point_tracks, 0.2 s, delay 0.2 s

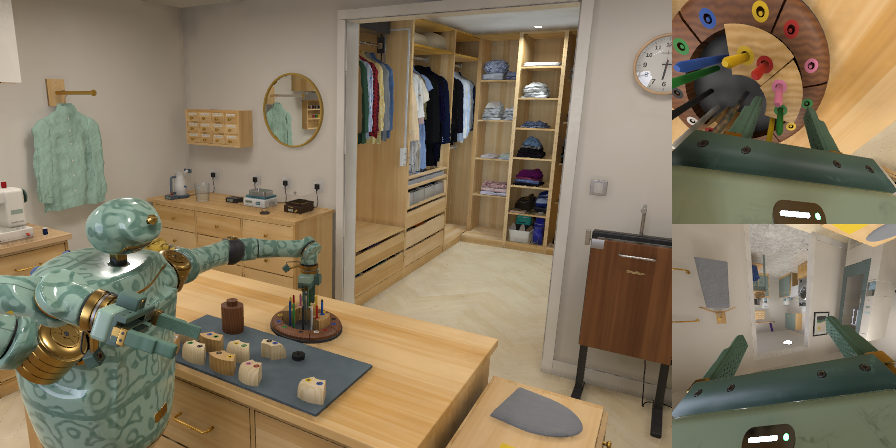R -245 184 833, 95 31 -3, 4 -2 100, 110. L -101 293 1953, -1 97 23, 27 -22 94, 59. Base. Camera 1671, 1 -97 -23
0: (109.5, 314.8, 0.837)
1: (165.5, 349.6, 0.768)
2: (193.0, 329.7, 0.898)
10: (307.8, 271.1, 1.925)
11: (311.3, 298.0, 1.990)
12: (304.4, 305.7, 1.916)
base: (0.000, 0.000, 0.000)

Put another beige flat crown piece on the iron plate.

0: (109.5, 314.9, 0.836)
1: (165.5, 349.7, 0.768)
2: (193.0, 329.8, 0.898)
10: (308.0, 268.8, 1.923)
11: (311.4, 295.9, 1.988)
12: (304.5, 303.5, 1.914)
